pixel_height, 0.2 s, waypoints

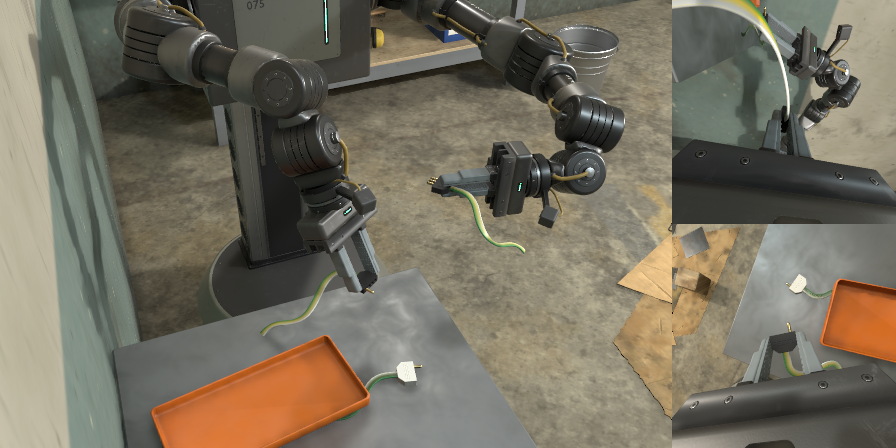R 20 706 741, 34 91 -25, -60 0 -80, 34. L 158 654 884, -98 -2 -17, 2 -100 3, 9. Camera 809, -1 64 77, 100 2 0

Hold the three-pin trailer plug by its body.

R361293063500500500467 L447184155500500500491
